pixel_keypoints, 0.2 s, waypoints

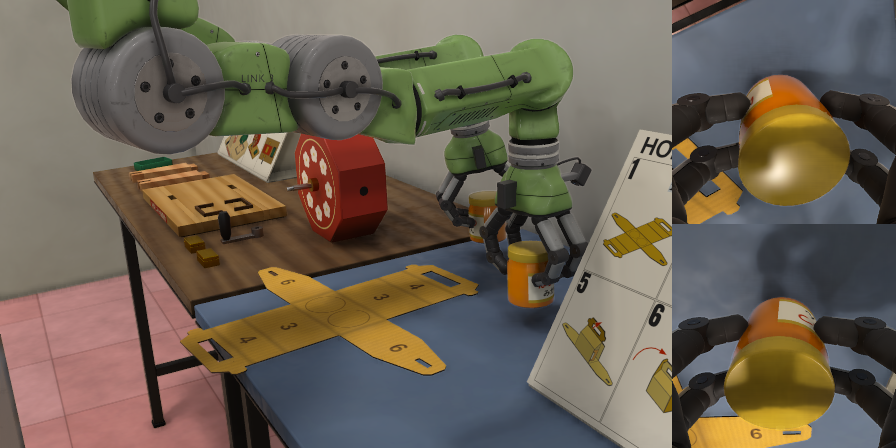R 252 68 994, 7 95 30, 50 22 -84, 39, tips 19 -29 136, 18 26 131, -18 28 131, -18 -32 132. L 242 -6 1242, 24 91 34, 97 -23 -6, 41, tips 19 30 137, 18 -28 130, -18 -29 131, -18 30 130. Base. Camera 439, -8 -95 -29

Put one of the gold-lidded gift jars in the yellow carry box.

R692441500680569494703584505t500506498i500490497m500489496r500514495 L635388500662488500633498500t500495498i500509496m500511496r500487495 B501500500
